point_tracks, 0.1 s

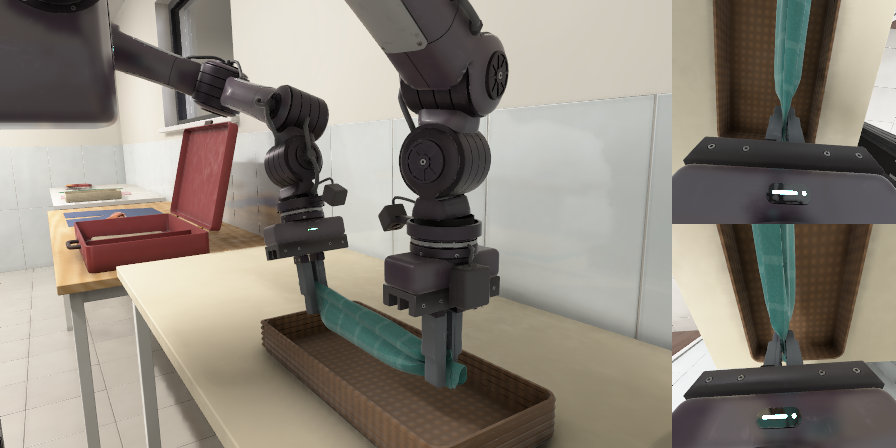R 105 146 483, 2 99 16, 85 -10 52, 6. L -28 115 692, 17 98 -5, -85 11 -52, 5. Base. Camera 302, -3 -99 -16
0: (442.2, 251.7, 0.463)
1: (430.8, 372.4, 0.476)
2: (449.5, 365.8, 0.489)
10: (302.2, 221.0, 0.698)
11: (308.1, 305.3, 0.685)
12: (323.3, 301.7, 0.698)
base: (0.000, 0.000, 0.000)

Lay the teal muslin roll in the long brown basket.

0: (448.9, 276.7, 0.472)
1: (439.1, 394.1, 0.485)
2: (454.9, 387.8, 0.497)
10: (308.2, 237.8, 0.708)
11: (314.4, 321.1, 0.696)
12: (328.8, 317.4, 0.708)
